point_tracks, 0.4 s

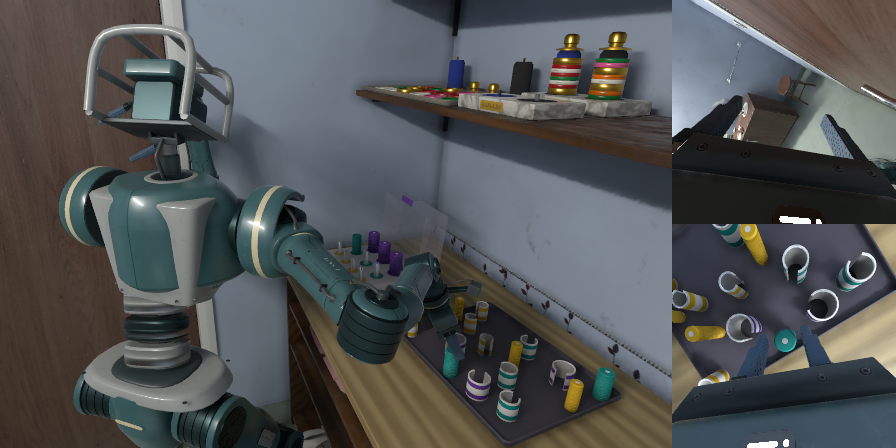R 258 266 949, 42 84 35, 6 36 -93, 45. L -567 -220 1142, -88 48 -5, 34 68 65, 110. Base. Camera 667, 1 -93 -36
0: (435.1, 302.6, 0.907)
1: (449.0, 336.2, 0.979)
2: (458.3, 354.9, 0.918)
10: (159.7, 117.5, 1.148)
11: (134.5, 158.2, 1.184)
12: (101.7, 118.2, 1.100)
base: (0.000, 0.000, 0.000)

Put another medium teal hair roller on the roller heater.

0: (434.5, 310.9, 0.913)
1: (448.5, 344.2, 0.984)
2: (456.9, 361.9, 0.928)
10: (159.7, 117.4, 1.148)
11: (134.5, 158.1, 1.185)
12: (101.7, 118.1, 1.100)
